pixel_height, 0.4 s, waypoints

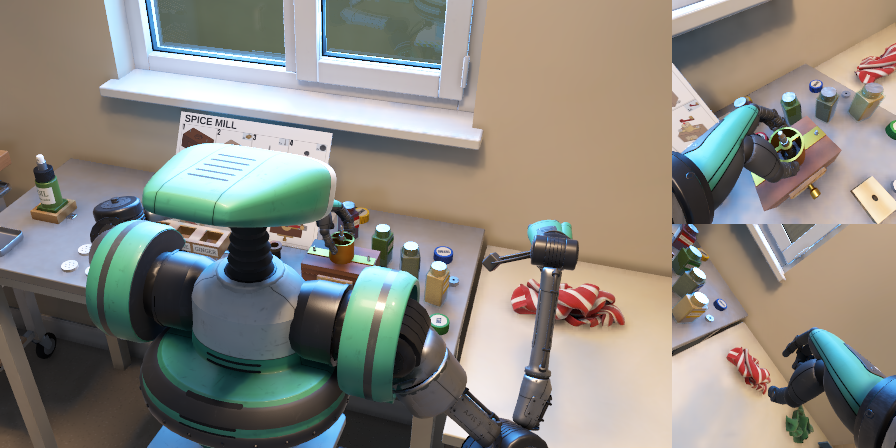R 398 813 1060, 32 89 32, 0 -34 94, 36, tips 15 12 124, 15 82 126, 6 44 74, -10 40 66, -21 39 60. L 12 942 1303, 34 91 -23, -52 -2 -85, 50, tips 15 -14 125, 24 -79 125, 7 -80 125, -10 -43 55, -22 -42 51. Base. Camera 1064, 0 57 83, 100 0 0

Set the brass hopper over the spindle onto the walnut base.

R544261250500500500501t500499500m500500500l500500500 L340242119500500500487t500499500i500500501m500500501r500500500l501501501 B500500500
